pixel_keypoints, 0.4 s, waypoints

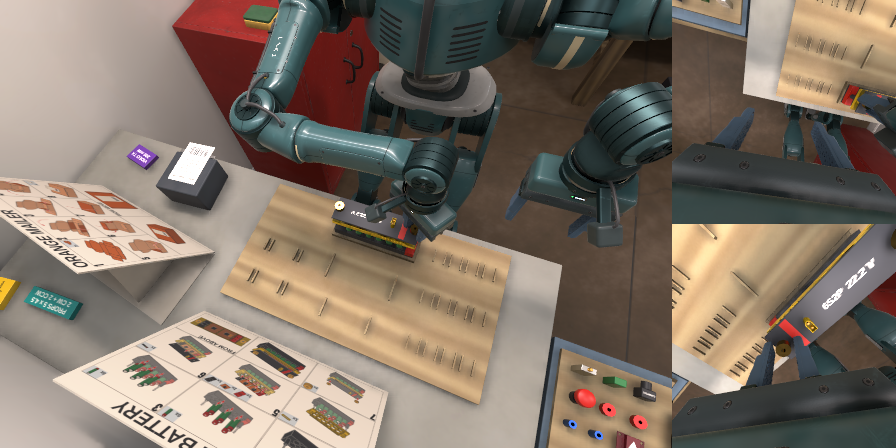R 153 9 637, 11 43 90, -56 -72 41, 28. L 319 -6 508, 11 43 89, -92 -30 26, 80. Base. Camera 701, -11 -43 -89

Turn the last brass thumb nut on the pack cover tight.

R585459499590504511566506487 L748428500670479500740508500 B500500500
